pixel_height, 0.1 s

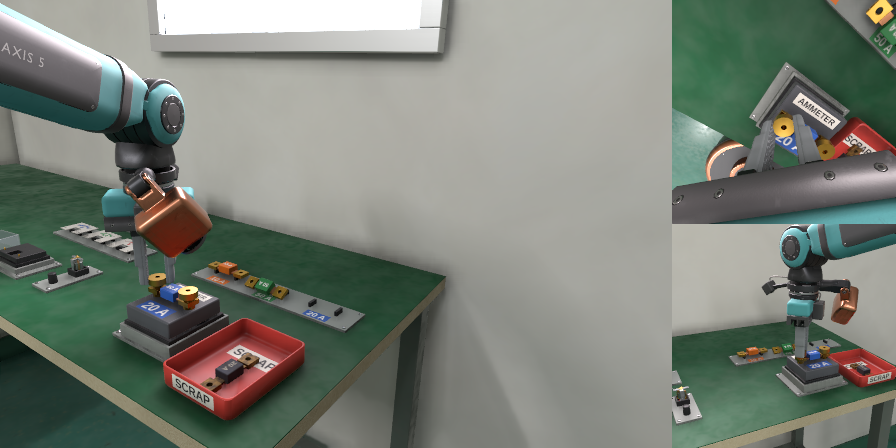R -244 273 586, 0 100 0, 96 0 28, 23. Camera 359, 1 31 95, 100 -4 0

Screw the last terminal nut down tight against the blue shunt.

R156273086500503500477
